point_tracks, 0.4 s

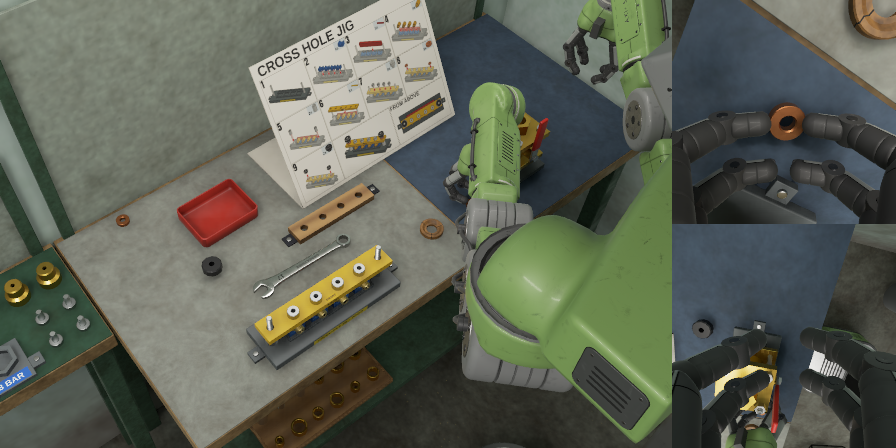R 482 -296 1475, -1 61 79, 79 49 -37, 24, tips 18 -20 146, 18 20 147, -18 20 146, -18 -20 147. L 276 -49 1547, -1 61 79, -93 -29 21, 20, tips 19 19 130, 18 -16 130, -18 -12 128, -18 12 128. Base. Camera 1210, 1 -61 -79
0: (607.5, 14.7, 1.380)
1: (579.1, 62.1, 1.483)
2: (600.2, 71.7, 1.466)
3: (0.018, -0.020, 0.146)
4: (0.018, 0.020, 0.147)
5: (-0.018, 0.020, 0.146)
6: (-0.018, -0.020, 0.147)
10: (483.9, 157.7, 1.452)
11: (464.4, 195.8, 1.551)
12: (483.8, 201.4, 1.543)
13: (0.019, 0.019, 0.130)
14: (0.018, -0.016, 0.130)
15: (-0.018, -0.012, 0.128)
16: (-0.018, 0.012, 0.128)
base: (0.000, 0.000, 0.000)

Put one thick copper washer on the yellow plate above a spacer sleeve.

0: (607.6, 14.8, 1.378)
1: (579.2, 62.3, 1.481)
2: (600.2, 71.9, 1.465)
10: (450.8, 166.9, 1.385)
11: (436.3, 208.5, 1.481)
12: (449.3, 209.2, 1.480)
13: (0.018, 0.015, 0.129)
14: (0.018, -0.011, 0.129)
15: (-0.018, -0.010, 0.128)
16: (-0.018, 0.011, 0.128)
